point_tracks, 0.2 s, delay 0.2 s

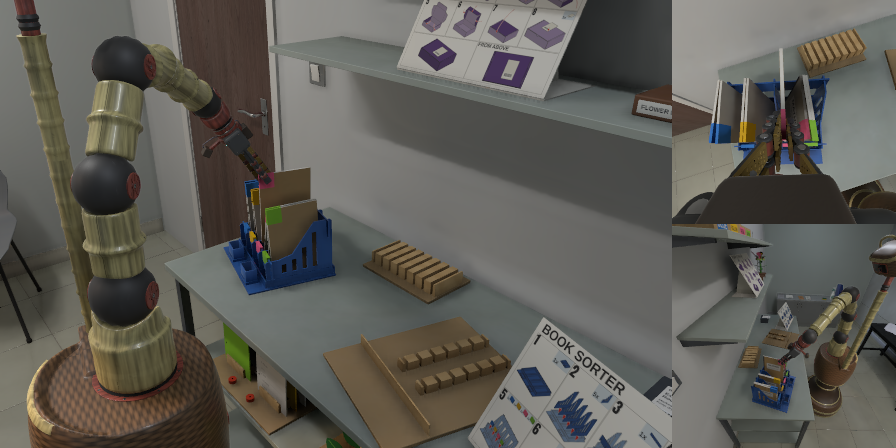R -202 -134 1687, 48 65 59, 40 44 -80, 6. Base. Camera 917, -1 -90 -44
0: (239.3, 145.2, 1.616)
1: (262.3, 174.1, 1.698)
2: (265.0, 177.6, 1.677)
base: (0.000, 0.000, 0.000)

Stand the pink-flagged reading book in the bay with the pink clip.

0: (240.9, 164.5, 1.629)
1: (263.7, 191.9, 1.711)
2: (265.9, 194.9, 1.695)
